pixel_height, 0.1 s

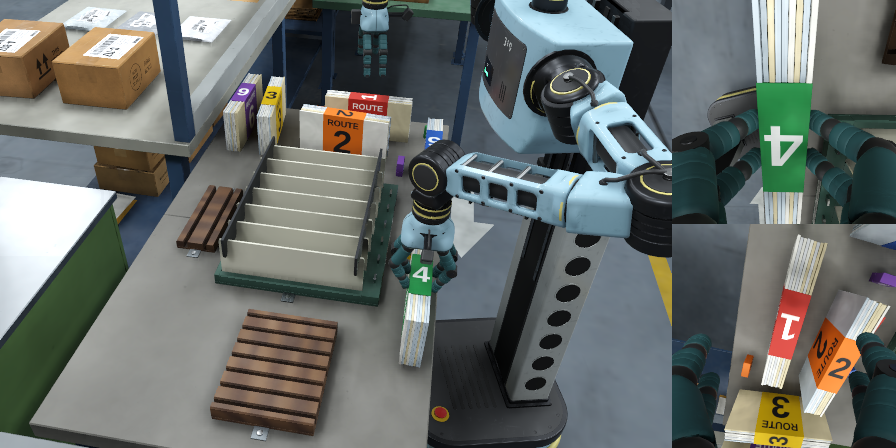R 102 629 1431, 0 100 0, 8 0 -100, 112, tips 19 -66 131, 19 66 131, -19 66 131, -19 -66 131. L 162 723 769, 0 100 0, -99 0 16, 31, tips 19 23 130, 19 -23 131, -19 -23 131, -19 23 131. Base. Camera 811, 2 62 78, 100 -2 0

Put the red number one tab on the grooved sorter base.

R370059182i500500500m500500500 L422279082500501499485t500489497i500517494m500515495r500483495 B500500500
